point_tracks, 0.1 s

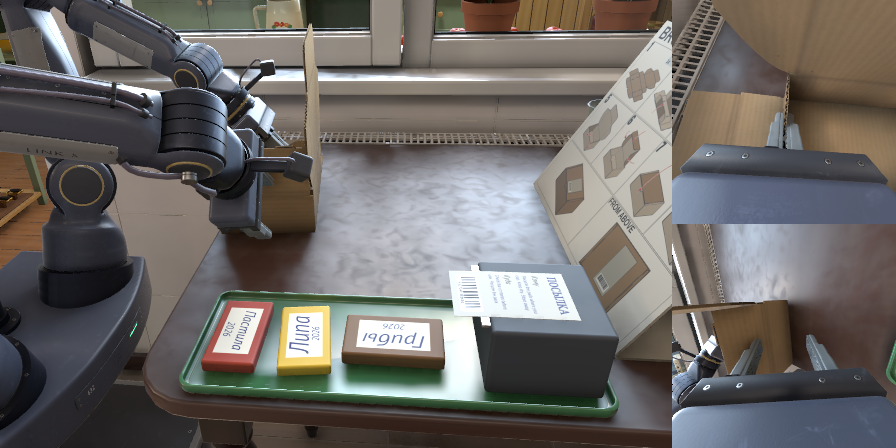R -97 -24 742, 19 27 94, -1 96 -28, 63. L -76 -113 1001, 69 64 34, -2 48 -88, 3. Base. Camera 410, -3 -88 -48
0: (229.2, 172.7, 0.629)
1: (263.4, 175.6, 0.753)
2: (260.8, 235.4, 0.730)
10: (242.4, 112.7, 0.960)
11: (292.0, 162.3, 0.991)
12: (293.0, 157.5, 1.011)
base: (0.000, 0.000, 0.000)

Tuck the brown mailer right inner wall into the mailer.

0: (233.5, 162.1, 0.651)
1: (266.1, 166.8, 0.776)
2: (263.8, 224.5, 0.753)
10: (242.2, 115.0, 0.963)
11: (291.5, 164.2, 0.995)
12: (292.5, 160.0, 1.012)
